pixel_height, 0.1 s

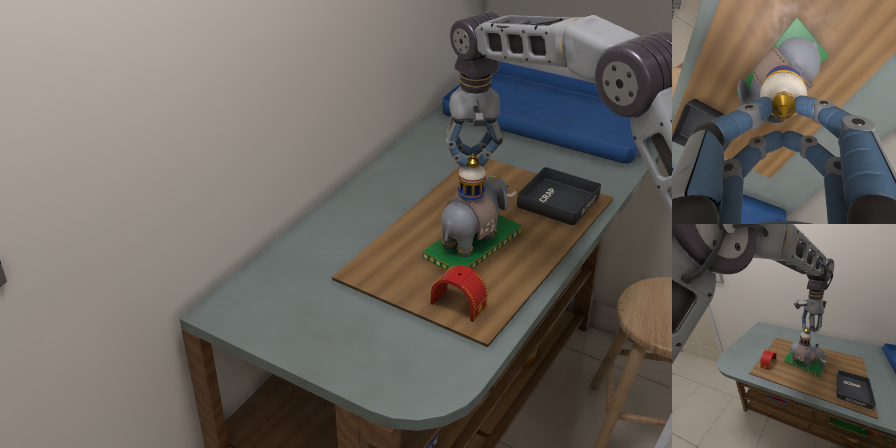R 225 903 1502, 0 100 1, -100 0 0, 17, tips 18 -17 147, 18 17 147, -18 4 143, -18 -7 143. Base. Camera 1131, -3 58 82, 100 5 0

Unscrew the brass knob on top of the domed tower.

R467154228500444500485t500517493i500475488m500488493r500512494 B500500500
